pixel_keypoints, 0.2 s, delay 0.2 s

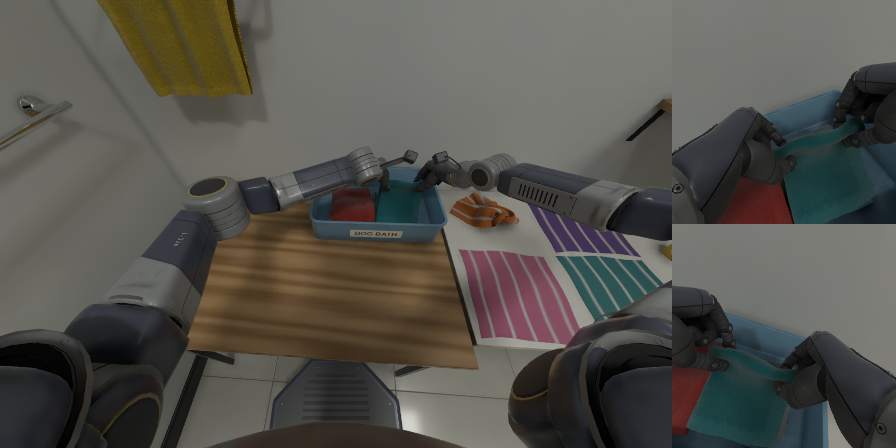R 251 -116 703, -40 46 79, 10 -84 54, 0, tips 14 37 123, 16 60 125, 7 45 63, -10 43 56, -22 42 51. L 158 -121 706, 40 50 77, -2 84 -54, 0, tips 18 -36 123, 16 -58 124, 7 -45 63, -10 -43 56, -22 -42 51. Base. Head 0 52. Camera 614, 0 -61 -79

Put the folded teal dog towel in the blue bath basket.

R601402569575441562574438555t503510496i502489497m500500501r499500500l500500500 L537397570546438563547435556t498490497i502511496m500500500r500500500l501501501 B500500500
